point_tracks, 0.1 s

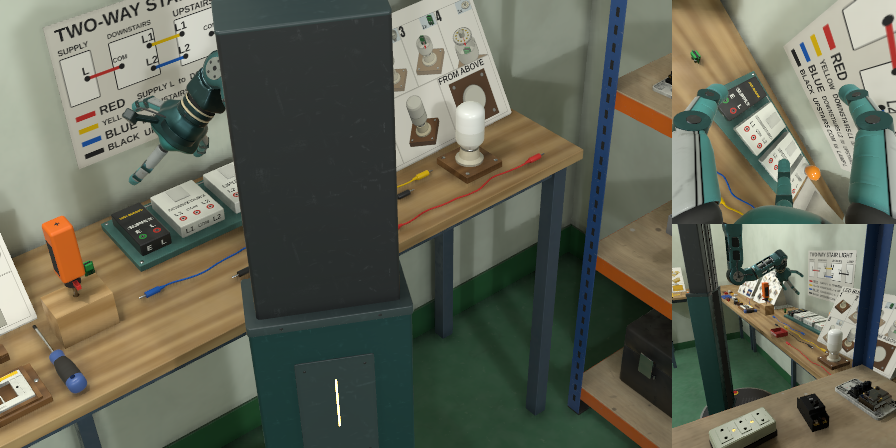R -320 -142 1884, -48 23 85, 43 -78 45, 140, tips 0 -79 154, 67 39 154, -67 39 154. Base. Camera 1240, -6 -79 -61
0: (181.3, 123.5, 1.782)
1: (134.4, 177.9, 1.847)
2: (179.1, 111.2, 1.920)
3: (0.000, -0.079, 0.154)
4: (0.067, 0.039, 0.154)
5: (-0.067, 0.039, 0.154)
base: (0.000, 0.000, 0.000)

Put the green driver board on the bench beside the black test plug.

0: (162.4, 129.6, 1.783)
1: (117.8, 186.4, 1.843)
2: (166.9, 128.8, 1.925)
3: (0.000, -0.073, 0.153)
4: (0.063, 0.037, 0.152)
5: (-0.063, 0.037, 0.152)
base: (0.000, 0.000, 0.001)
